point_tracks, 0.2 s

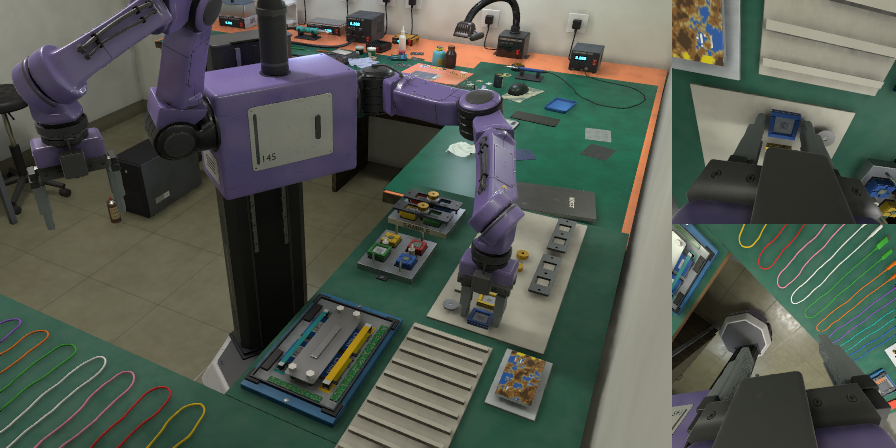R -390 -21 934, 1 85 53, -88 26 -40, 94. L 273 168 1125, 1 85 53, -88 -25 41, 51. Base. Camera 1563, -1 -85 -53
0: (65.3, 138.5, 0.870)
1: (121.8, 200.9, 0.956)
2: (45.0, 219.0, 0.911)
10: (488.5, 260.1, 1.062)
11: (462.2, 306.7, 1.140)
12: (499.1, 318.2, 1.111)
base: (0.000, 0.000, 0.000)

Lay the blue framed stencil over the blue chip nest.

0: (65.2, 138.5, 0.870)
1: (121.7, 200.8, 0.956)
2: (44.9, 218.9, 0.911)
10: (488.3, 261.9, 1.064)
11: (461.9, 308.3, 1.142)
12: (498.7, 319.9, 1.113)
